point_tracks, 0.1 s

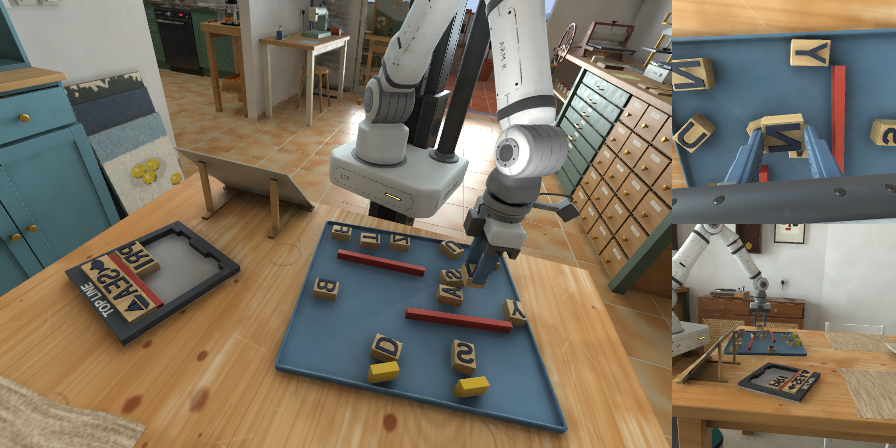R 254 80 574, -7 81 58, -13 57 -81, 41. Base. Camera 460, 8 -80 -59
0: (500.3, 212.0, 0.504)
1: (471.8, 256.0, 0.598)
2: (479.4, 279.1, 0.549)
base: (0.000, 0.000, 0.000)

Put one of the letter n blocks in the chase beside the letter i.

0: (464.5, 207.2, 0.497)
1: (442.1, 253.8, 0.589)
2: (444.5, 273.5, 0.546)
